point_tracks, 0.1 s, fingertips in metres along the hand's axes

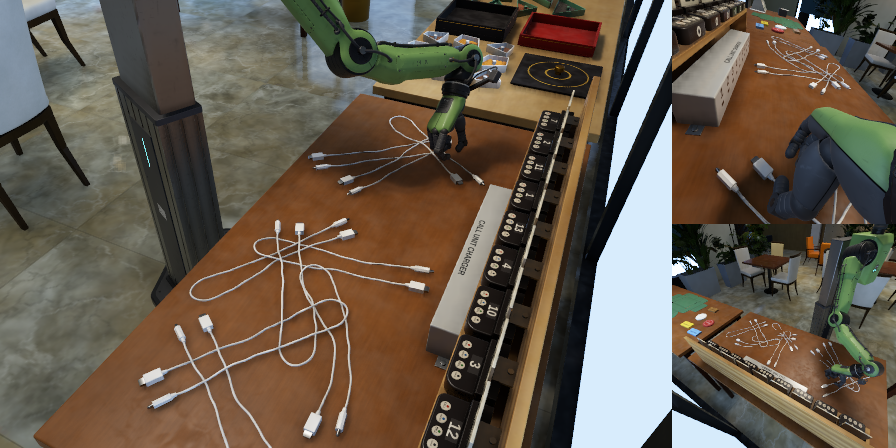R 276 -158 1240, 24 85 46, -72 48 -51, 15, tips 17 26 106, 17 68 108, 6 44 74, -10 40 66. Base. Camera 1536, 1 -76 -65
0: (444.7, 107.1, 1.185)
1: (456.5, 152.7, 1.249)
2: (447.6, 158.8, 1.232)
3 thumb: (0.017, 0.026, 0.106)
4 index: (0.017, 0.068, 0.108)
5 middle: (0.006, 0.044, 0.074)
6 ring: (-0.010, 0.040, 0.066)
base: (0.000, 0.000, 0.000)

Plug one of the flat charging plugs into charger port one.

0: (444.2, 107.6, 1.187)
1: (455.8, 153.5, 1.251)
2: (446.5, 159.4, 1.233)
